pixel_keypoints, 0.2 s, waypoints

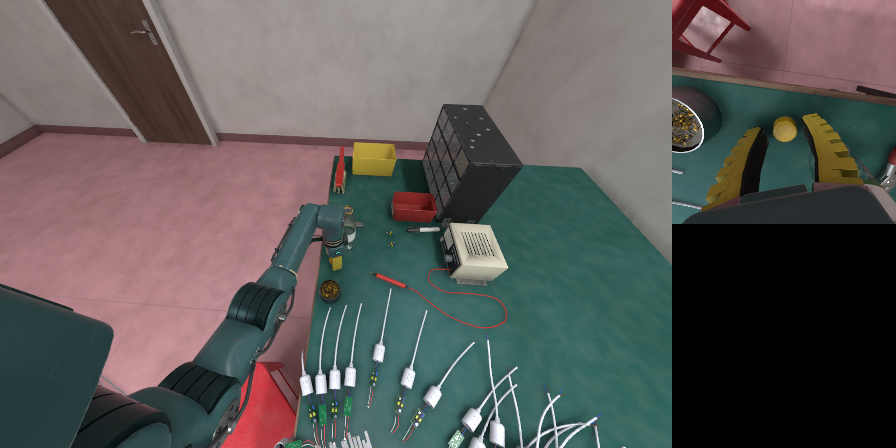R -9 128 807, 0 61 79, -32 -75 58, 47. Base. Head 98 52. Camera 1478, 0 -62 -79

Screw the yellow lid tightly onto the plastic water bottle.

R496524500497556514496547485 B500500500 E497501
